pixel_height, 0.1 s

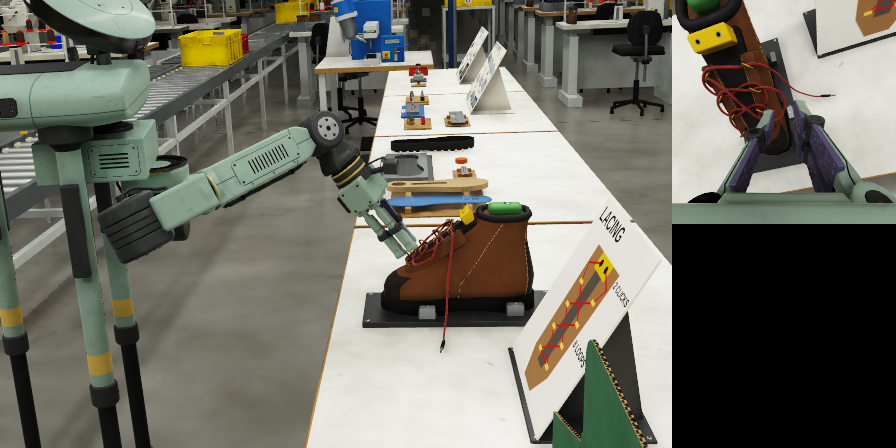R 99 483 1467, 58 81 -5, -31 16 -94, 24. Base. Camera 647, -1 29 96, 100 5 0

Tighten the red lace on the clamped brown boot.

R403241162500500500500 B500500500
